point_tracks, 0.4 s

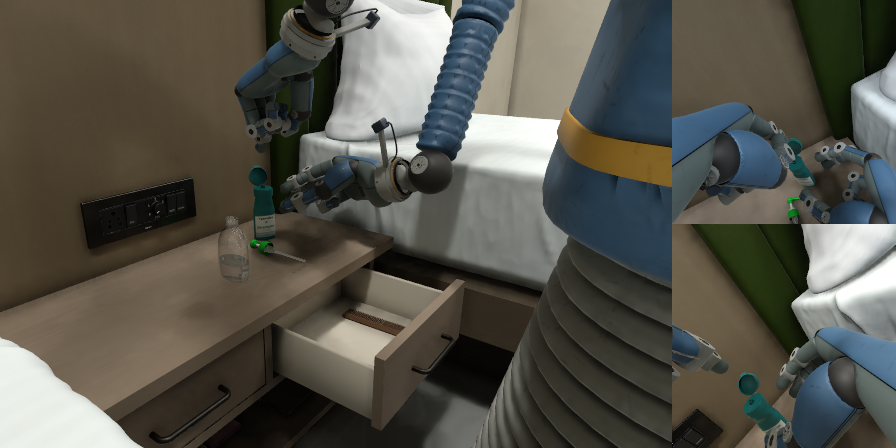R -96 -56 1017, -91 40 10, -4 -34 94, 65, tips 27 29 198, 42 120 200, 11 121 199, -18 64 107. L -94 -141 914, 6 90 43, 82 20 -54, 0, tips 56 -124 152, 50 -169 198, 9 -65 103, -18 -61 95. Camera 528, 1 -94 -34
0: (341.3, 174.5, 1.004)
1: (289.7, 203.0, 0.977)
2: (291.6, 191.7, 1.057)
3: (0.027, 0.029, 0.198)
4: (0.042, 0.120, 0.200)
5: (0.011, 0.121, 0.199)
6: (-0.018, 0.064, 0.107)
10: (279.6, 87.2, 0.862)
11: (290.4, 151.1, 0.909)
12: (282.6, 149.8, 0.920)
13: (0.056, -0.124, 0.152)
14: (0.050, -0.169, 0.198)
15: (0.009, -0.065, 0.103)
16: (-0.018, -0.061, 0.095)

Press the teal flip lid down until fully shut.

0: (333.6, 179.2, 1.009)
1: (282.0, 207.2, 0.985)
2: (284.5, 196.5, 1.059)
3: (0.027, 0.035, 0.198)
4: (0.042, 0.118, 0.200)
5: (0.011, 0.119, 0.199)
6: (-0.018, 0.065, 0.104)
10: (276.7, 89.0, 0.881)
11: (287.4, 151.5, 0.927)
12: (279.8, 150.3, 0.938)
13: (0.055, -0.124, 0.151)
14: (0.051, -0.175, 0.194)
